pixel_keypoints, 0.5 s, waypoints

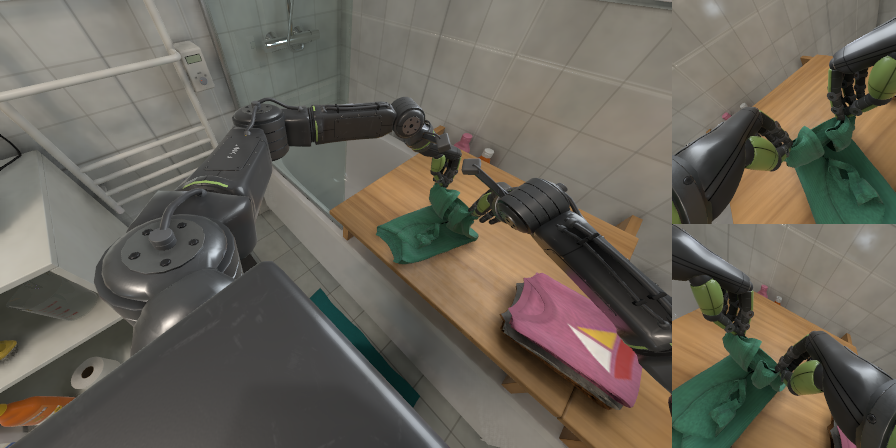R 331 -28 563, -11 38 92, 71 -62 34, 0, tips 12 50 120, 21 54 125, 3 56 126, -12 49 121, -27 51 109. L 282 -109 626, 17 73 66, -92 35 -15, 0, tips 16 -50 120, 21 -56 126, 4 -52 124, -13 -50 122, -27 -52 110. Base. Head 45 52. Camera 1327, 0 -61 -79

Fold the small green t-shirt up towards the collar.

R675442493633485495637478495t505506497i499491496m501494497r500500500l500500500 L608372495599439496606436495t501494497i499511496m500502499r500500500l500500500 B441528500
